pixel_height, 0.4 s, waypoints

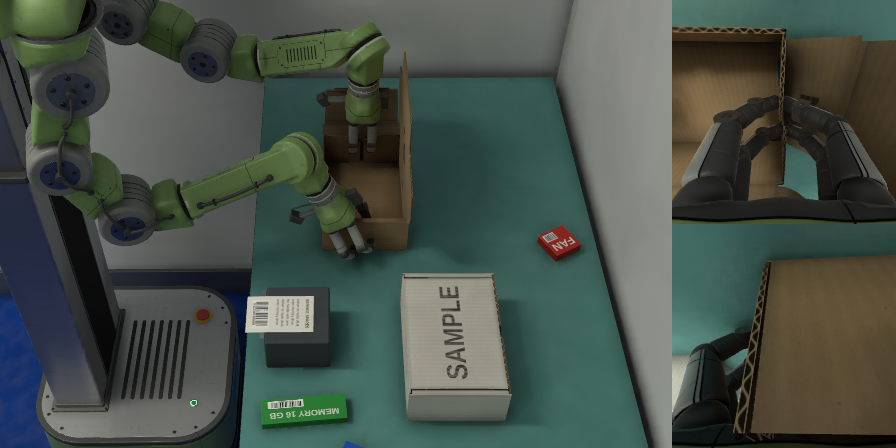R 55 1341 1183, 50 87 -2, 2 2 100, 7, tips 18 -15 130, 18 9 127, -18 7 129, -18 -14 130. L 53 1304 1421, 0 100 3, 1 -3 100, 0, tips 18 3 144, 18 -11 146, -18 -6 145, -18 7 145. Base. Camera 1355, 0 74 68, 100 0 0

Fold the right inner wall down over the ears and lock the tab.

R364248000502498498497t500503498i500501500m500495497r500505497 L361144049500500500500t500487492i500514494m500516492r500483491 B500500500
